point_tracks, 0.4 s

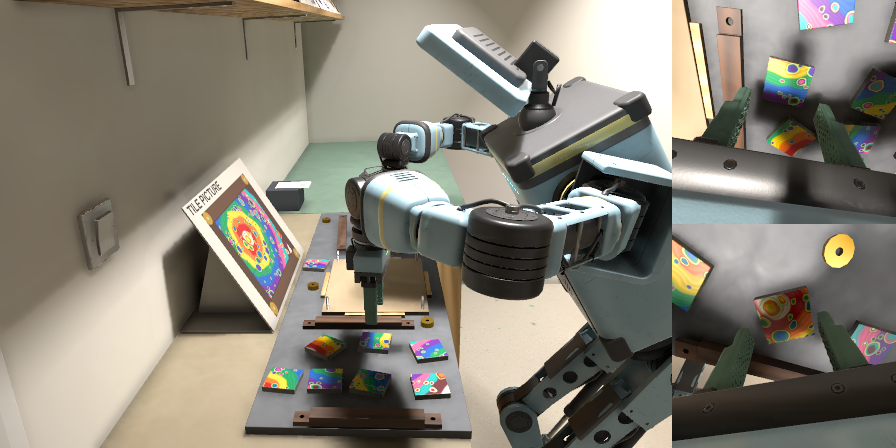R 163 -9 1519, 5 94 34, -44 -28 85, 63. L 69 149 984, 5 94 33, -21 33 -92, 63. Base. Camera 558, -5 -94 -33
0: (393.6, 177.7, 1.478)
1: (402.3, 224.1, 1.483)
2: (386.3, 215.7, 1.554)
10: (371.5, 244.0, 0.944)
11: (369.8, 317.8, 0.946)
12: (376.8, 295.8, 1.022)
base: (0.000, 0.000, 0.000)

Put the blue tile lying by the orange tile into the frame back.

0: (393.5, 177.8, 1.479)
1: (402.2, 224.1, 1.484)
2: (386.2, 215.7, 1.555)
10: (371.9, 263.2, 0.950)
11: (370.1, 336.5, 0.952)
12: (377.0, 313.4, 1.028)
